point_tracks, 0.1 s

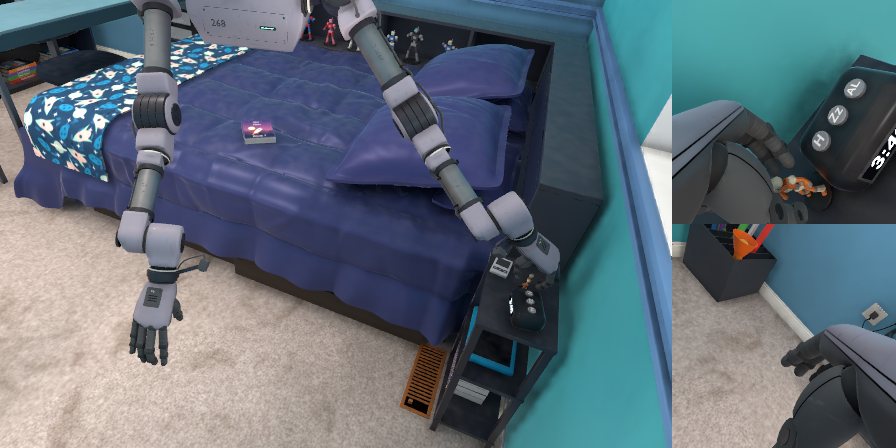R -373 254 967, -7 77 63, -10 62 -77, 96, tips 15 -12 123, 26 105 124, 5 106 125, -16 106 122, -40 102 103. L 479 136 1066, 6 59 80, -88 -35 32, 34, tips 15 -23 124, 23 -71 125, 5 -72 125, -11 -40 67, -27 -38 60. Base. Camera 810, 7 -77 -63
0: (158.6, 301.2, 0.891)
1: (178.3, 315.9, 1.012)
2: (157.7, 358.8, 0.922)
3: (0.015, -0.012, 0.123)
4: (0.026, 0.105, 0.124)
5: (0.005, 0.106, 0.125)
6: (-0.016, 0.106, 0.122)
7: (-0.040, 0.102, 0.103)
10: (545.1, 251.9, 0.970)
11: (517.8, 273.9, 1.075)
12: (540.2, 282.4, 1.058)
13: (0.015, -0.023, 0.124)
14: (0.023, -0.071, 0.125)
15: (0.005, -0.072, 0.125)
16: (-0.011, -0.040, 0.067)
17: (-0.027, -0.038, 0.060)
base: (0.000, 0.000, 0.000)

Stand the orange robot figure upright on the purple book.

0: (158.7, 301.2, 0.892)
1: (178.4, 315.9, 1.012)
2: (157.8, 358.8, 0.922)
10: (545.2, 251.8, 0.970)
11: (519.4, 274.4, 1.074)
12: (538.7, 281.7, 1.059)
13: (0.015, -0.027, 0.124)
14: (0.023, -0.067, 0.125)
15: (0.005, -0.068, 0.125)
16: (-0.011, -0.041, 0.066)
17: (-0.027, -0.037, 0.060)
